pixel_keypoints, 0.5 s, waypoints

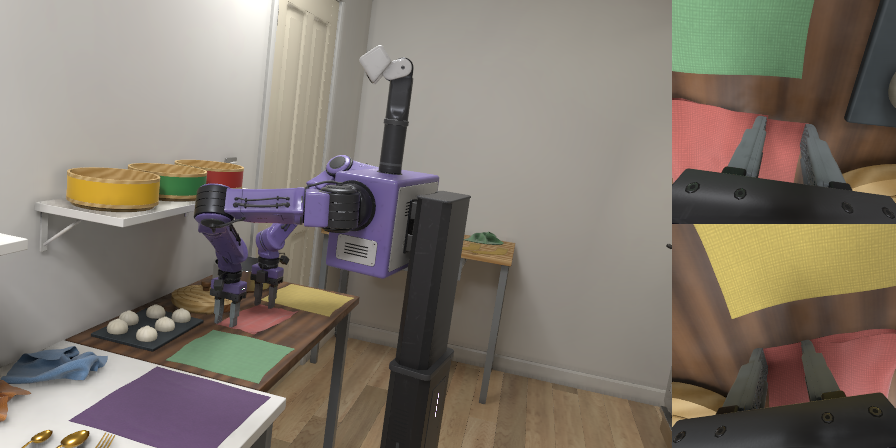R -232 256 2034, -11 98 18, 92 17 -34, 39. L -323 283 1833, -11 98 18, -93 -17 34, 39. Base. Camera 1457, 11 -98 -18

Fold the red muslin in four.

R432564500422614499435618501 L394585500383641499398646501
